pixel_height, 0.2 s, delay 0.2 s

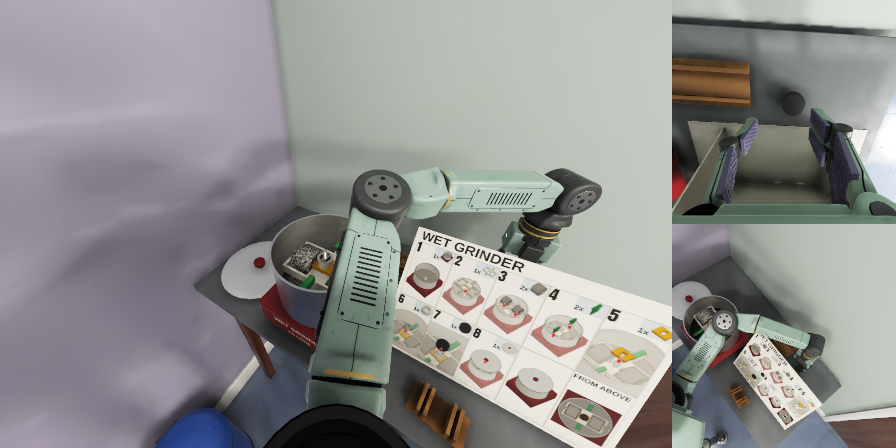R 427 459 364, -1 100 -2, 88 1 -47, 65. Base. Camera 581, 0 62 78, 100 0 0

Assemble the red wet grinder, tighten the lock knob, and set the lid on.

R502292067502481500500 B500500500
